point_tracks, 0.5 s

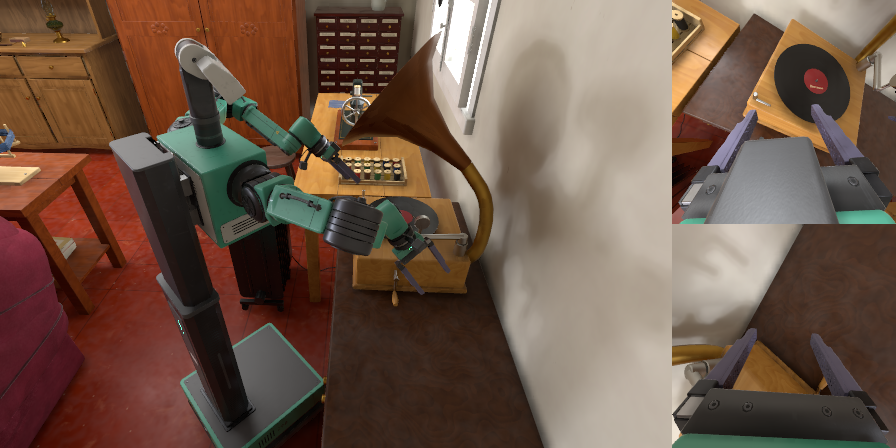R 262 149 1019, 59 74 33, -77 63 -2, 80. L 52 -157 1273, 68 59 43, 35 25 -90, 80. Camera 1657, 0 -79 -62
0: (408.4, 246.3, 0.980)
1: (446.1, 266.3, 1.020)
2: (417.7, 289.9, 1.018)
10: (325.8, 152.6, 1.221)
11: (356.3, 178.7, 1.228)
12: (344.8, 174.6, 1.318)

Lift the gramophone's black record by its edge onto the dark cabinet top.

0: (373.3, 250.1, 1.044)
1: (411.9, 250.9, 1.098)
2: (403.7, 283.2, 1.062)
10: (339.1, 159.3, 1.281)
11: (369.9, 180.4, 1.251)
12: (365.9, 177.6, 1.349)
